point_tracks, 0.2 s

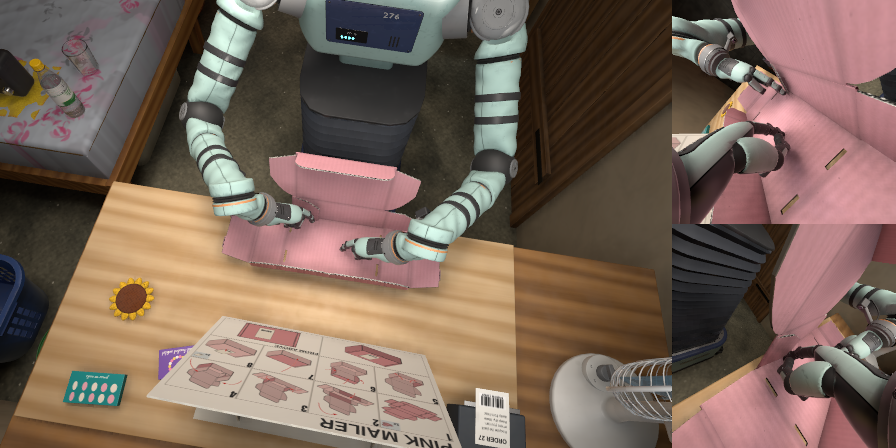R -106 5 885, -11 39 91, 99 -4 14, 0, tips 28 66 79, 24 93 102, 4 34 54. L 66 73 874, -1 40 92, 99 14 -5, 0, tips 27 -66 79, 24 -93 102, 4 -33 53. Base. Camera 1600, 5 -39 -92
0: (287.4, 201.3, 0.776)
1: (282.9, 225.4, 0.884)
2: (292.0, 225.0, 0.887)
3: (0.028, 0.066, 0.079)
4: (0.024, 0.093, 0.102)
5: (0.004, 0.034, 0.054)
10: (369.9, 236.3, 0.764)
11: (369.6, 257.0, 0.874)
12: (360.5, 255.7, 0.875)
13: (0.027, -0.066, 0.079)
14: (0.024, -0.093, 0.102)
15: (0.004, -0.033, 0.053)
base: (0.000, 0.000, 0.000)

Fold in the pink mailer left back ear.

0: (284.3, 202.5, 0.774)
1: (280.2, 226.0, 0.882)
2: (289.2, 226.1, 0.885)
3: (0.027, 0.066, 0.079)
4: (0.025, 0.093, 0.101)
10: (367.5, 237.2, 0.771)
11: (369.2, 257.8, 0.880)
12: (360.2, 256.6, 0.882)
13: (0.028, -0.066, 0.080)
14: (0.025, -0.092, 0.102)
